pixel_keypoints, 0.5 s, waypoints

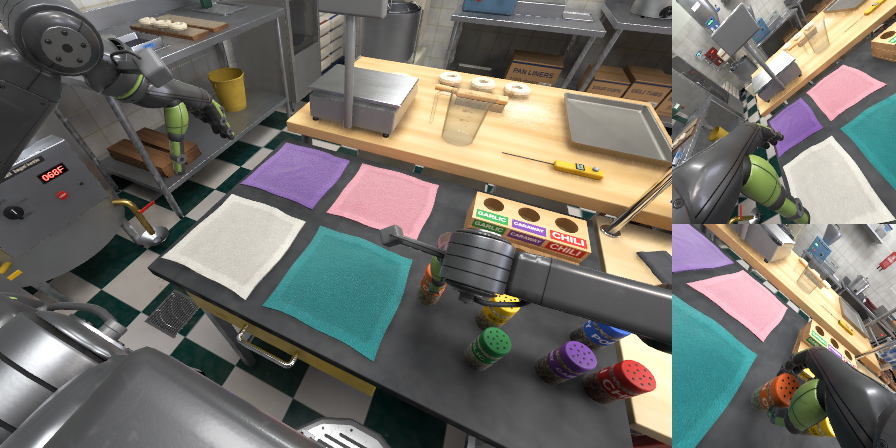R 188 98 530, 0 67 74, 43 -67 60, 37, tips 16 19 124, 24 71 125, 6 71 125, -10 41 58, -21 40 52. L -224 -128 487, 0 67 74, -42 67 -61, 96, tips 15 12 123, 21 -106 124, 4 -106 125, -13 -107 122, -28 -104 102. Base. Head 25 48. Camera 1405, 0 -67 -74

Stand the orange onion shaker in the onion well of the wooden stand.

R649453350619549382622521371t501518496i499491498m500491497r499503498l500502498 L340277500
